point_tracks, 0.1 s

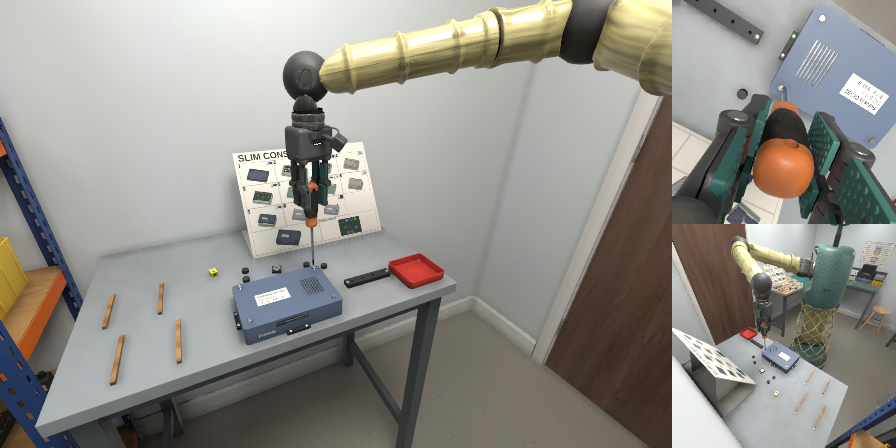R -55 -58 661, -1 89 45, -77 28 -57, 31. Base. Camera 472, 1 -90 -44
0: (307.9, 139.2, 0.606)
1: (319.0, 193.3, 0.675)
2: (299.6, 198.7, 0.646)
base: (0.000, 0.000, 0.000)

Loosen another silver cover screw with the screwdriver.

0: (308.7, 139.2, 0.599)
1: (320.1, 195.8, 0.657)
2: (300.7, 197.6, 0.648)
